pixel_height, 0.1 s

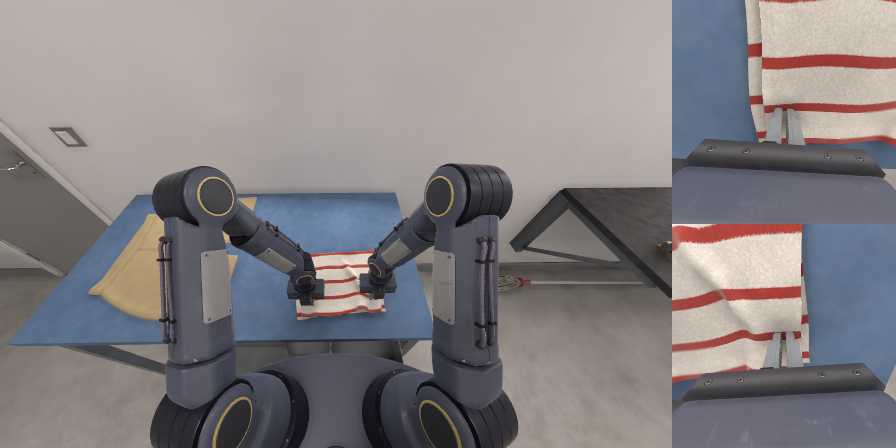R 129 746 328, 0 100 0, 100 0 1, 6. L -90 746 308, 1 100 0, 100 -1 1, 6. Base. Camera 960, 0 75 66, 100 0 0

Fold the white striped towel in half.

R374295212500500499502 L307301212500500501502 B500500500
